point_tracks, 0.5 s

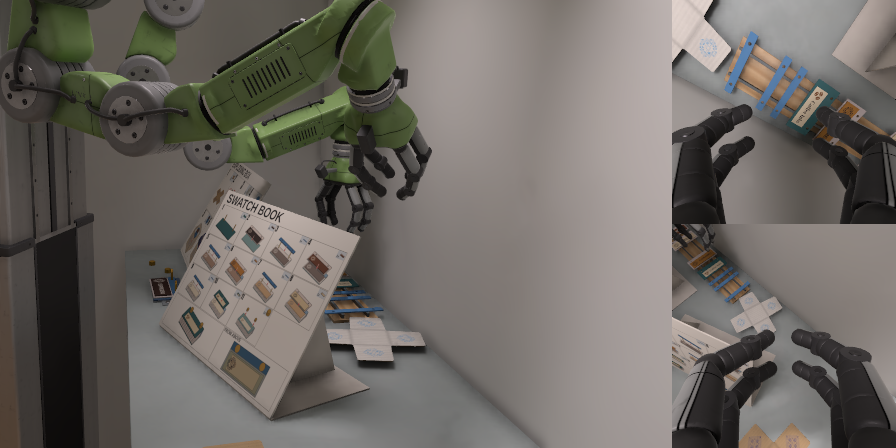R 84 -62 910, 25 64 72, 89 15 -43, 15, tips 18 -16 147, 18 15 146, -18 16 147, -18 -15 147. L 14 -1 1411, -5 97 22, -74 -18 65, 62, tips 18 39 147, 18 -39 147, -18 -39 146, -18 39 147. Base. Camera 496, 6 -97 -22
0: (377.5, 115.5, 0.823)
1: (382.6, 178.3, 0.917)
2: (405.6, 181.3, 0.902)
3: (0.018, -0.016, 0.147)
4: (0.018, 0.015, 0.146)
5: (-0.018, 0.016, 0.147)
6: (-0.018, -0.015, 0.147)
10: (344.2, 168.8, 1.385)
11: (327.9, 219.1, 1.438)
12: (355.4, 225.9, 1.385)
13: (0.018, 0.039, 0.147)
14: (0.018, -0.039, 0.147)
15: (-0.018, -0.039, 0.146)
16: (-0.018, 0.039, 0.147)
base: (0.000, 0.000, 0.000)

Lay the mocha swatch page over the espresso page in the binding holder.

0: (377.5, 115.6, 0.823)
1: (382.5, 178.3, 0.917)
2: (405.7, 181.3, 0.902)
4: (0.018, 0.016, 0.147)
6: (-0.018, -0.016, 0.147)
10: (330.4, 169.0, 1.449)
11: (325.1, 216.1, 1.517)
12: (339.3, 223.9, 1.444)
